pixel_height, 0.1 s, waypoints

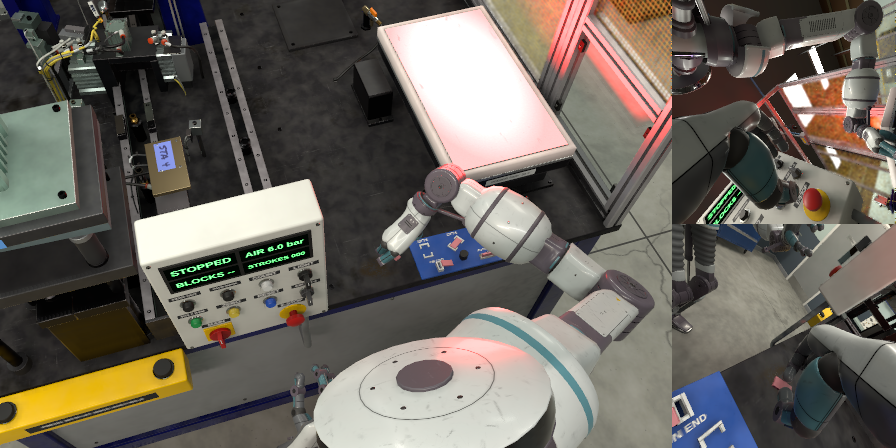R 124 1370 799, -19 97 15, -74 -4 -67, 2, tips 24 41 133, 27 72 135, 9 54 85. L -66 1233 427, -9 -14 99, -65 76 5, 50, tips 21 -23 153, 30 -93 154, 6 -93 154. Base. Camera 1413, -1 84 54, 100 1 0

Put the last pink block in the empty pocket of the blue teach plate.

R413245039496539508499t500503499i500498499m500500499 L310377181500500500501t500500500i500500500m500500500 B500500500
